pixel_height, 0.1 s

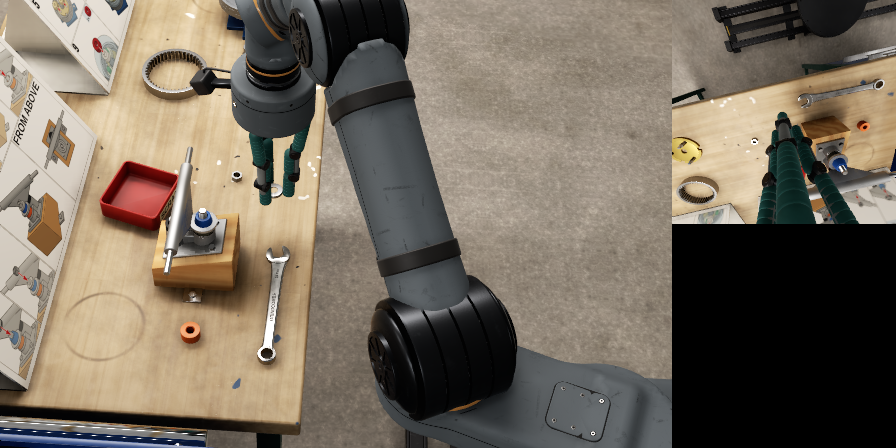R -34 995 871, 0 100 -1, 46 -1 -89, 22. Camera 1076, 4 77 63, 100 -5 0

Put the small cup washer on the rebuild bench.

R280204033501500500495
